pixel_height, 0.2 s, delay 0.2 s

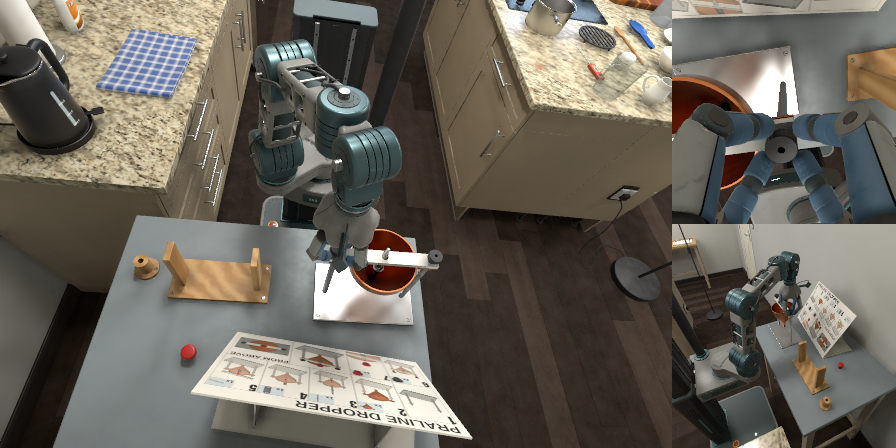R 88 599 306, 0 100 0, -58 0 82, 31, tips 0 -25 158, 24 0 157, 0 25 158, -26 0 157. Base. Camera 846, 12 85 51, 99 -14 0

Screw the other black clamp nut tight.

R337247248500437500501t500500500i502500500m500500500r501500500 B500500500
